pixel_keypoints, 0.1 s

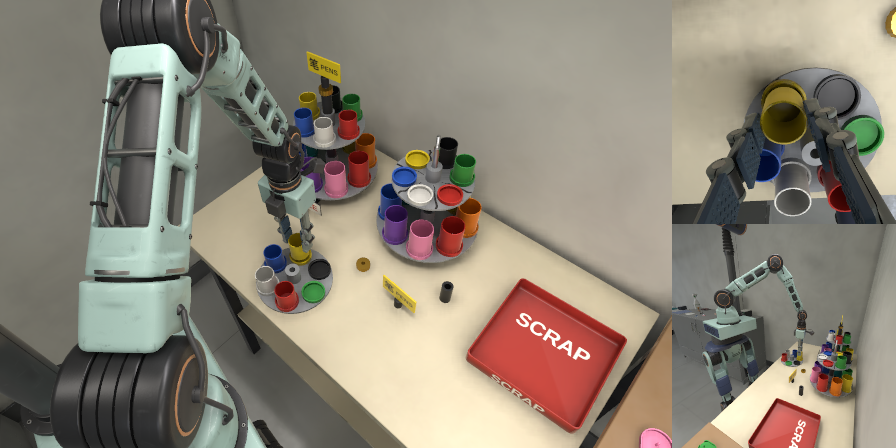R -86 31 1045, 6 63 78, 85 38 -37, 41. Base. Camera 905, -6 -62 -78

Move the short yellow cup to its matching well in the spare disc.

R454471509451517507470532509 B500500500
